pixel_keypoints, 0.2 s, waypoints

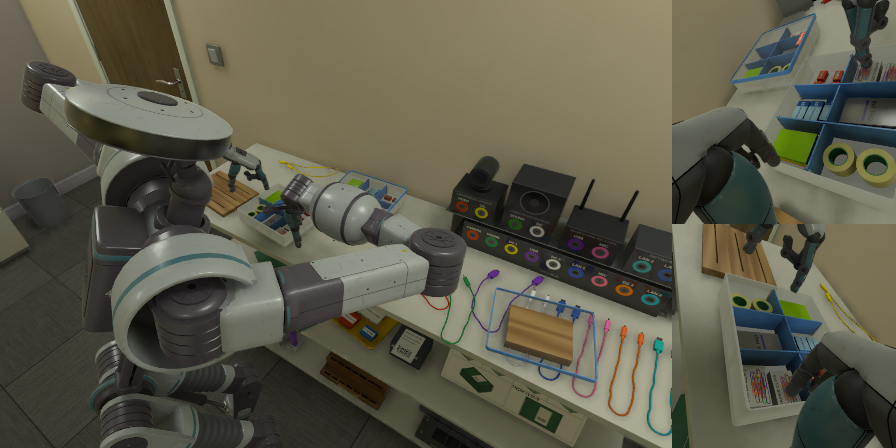R -133 27 1353, 6 79 61, -20 -59 78, 57, tips 21 5 153, 22 111 155, 9 55 93. L -322 -138 1523, -2 76 65, -99 8 -12, 72, tips 21 5 153, 22 -121 155, 9 -54 93. Base. Camera 943, -5 -76 -65

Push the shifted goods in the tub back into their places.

R455467503461521505458502500t500501500i499500500m500500500 L410403502402446501424444501t500500500i500501500m500500500 B499501500
